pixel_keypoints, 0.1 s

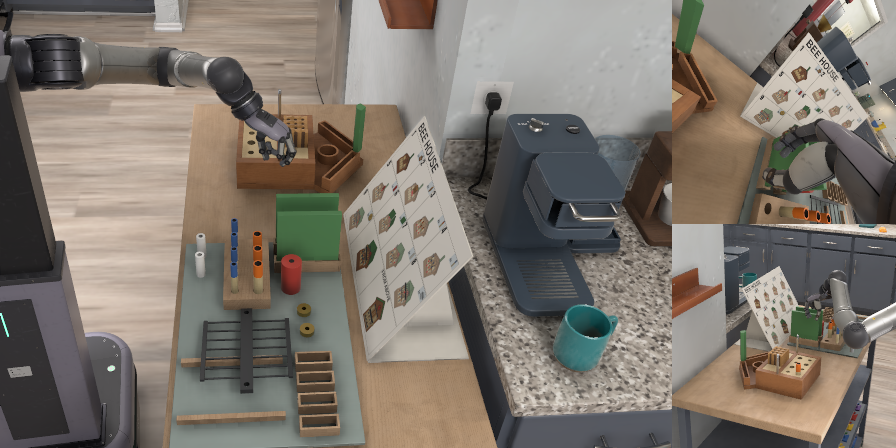R -125 -137 1525, -6 76 65, 96 22 -18, 25, tips 13 21 104, 20 58 105, 6 58 105, -8 33 56. Base. Camera 1897, 6 -76 -65

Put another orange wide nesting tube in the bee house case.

R432353464423425466441433465t500500500i500499500m500500500r500500500 B500500500
